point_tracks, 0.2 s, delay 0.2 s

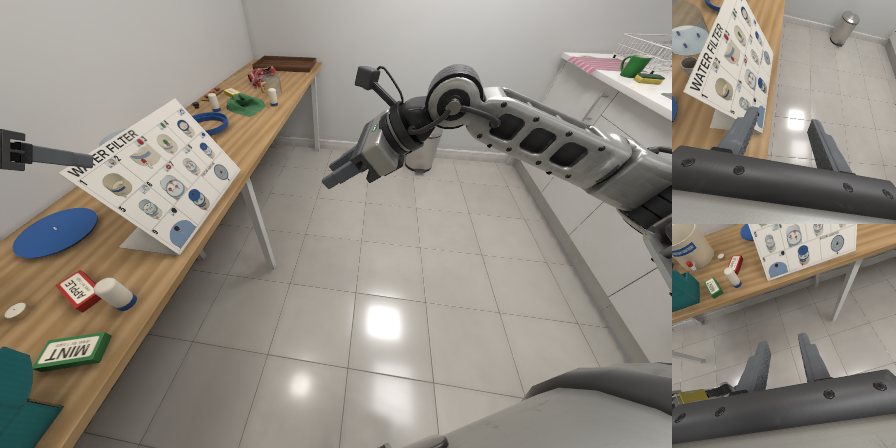R -3 -88 438, -71 33 63, 26 -70 66, 35. L -425 -104 391, 18 -8 98, 97 17 -16, 62. Base. Camera 576, 0 -69 -73
0: (391.2, 135.1, 0.363)
1: (328.7, 181.8, 0.420)
2: (337.1, 163.9, 0.456)
10: (-74.4, 137.0, 0.273)
11: (83.8, 159.9, 0.384)
12: (42.1, 153.4, 0.397)
base: (0.000, 0.000, 0.000)

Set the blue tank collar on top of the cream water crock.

0: (391.9, 135.1, 0.363)
1: (329.3, 181.5, 0.421)
2: (337.8, 163.7, 0.457)
10: (-72.8, 136.7, 0.273)
11: (84.7, 159.7, 0.384)
12: (43.0, 153.2, 0.398)
base: (0.120, -0.013, -0.215)
